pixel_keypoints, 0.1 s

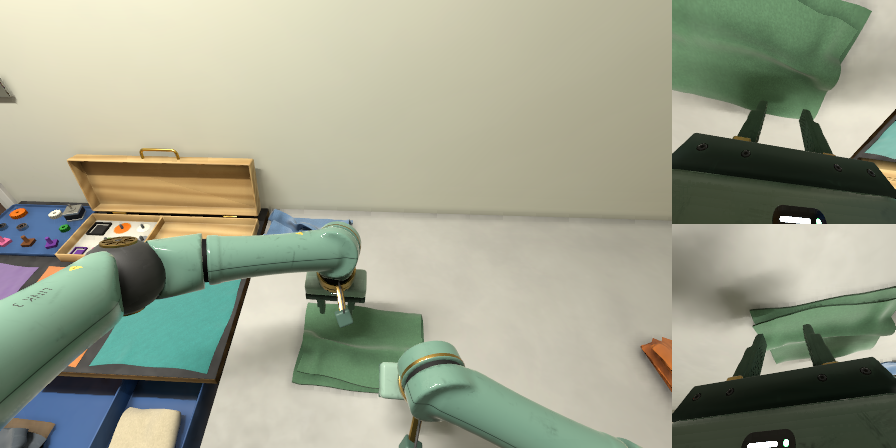R 124 281 561, 3 46 89, -100 -5 6, 52. L 1 177 673, 0 66 75, -100 -6 5, 46. Base. Head 11 43. Camera 1467, 0 -73 -68

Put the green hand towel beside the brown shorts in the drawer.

R565747506577743510534737511 L511577517495618518526621517 B500500500
